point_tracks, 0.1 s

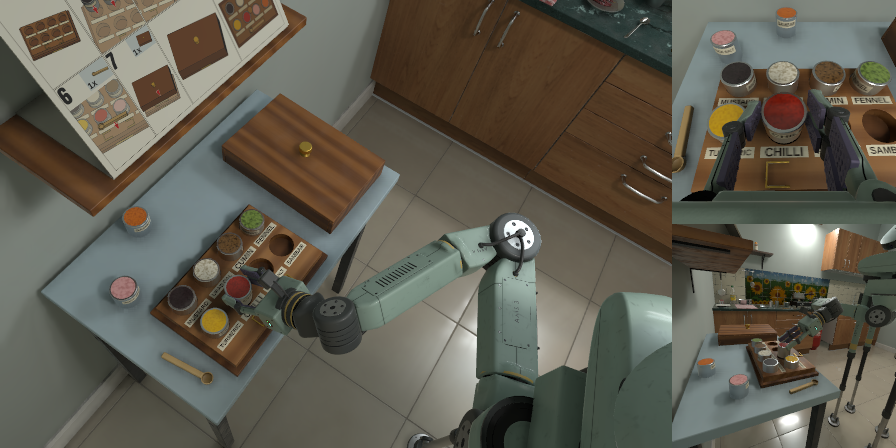R -179 122 975, -74 -16 66, 56 -69 47, 51. Base. Camera 1775, 13 -49 -86
0: (283.4, 303.7, 0.897)
1: (228.7, 301.6, 0.959)
2: (252.7, 273.7, 0.992)
base: (0.000, 0.000, 0.000)

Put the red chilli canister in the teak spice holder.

0: (283.1, 303.9, 0.899)
1: (230.1, 299.9, 0.964)
2: (251.0, 275.6, 0.993)
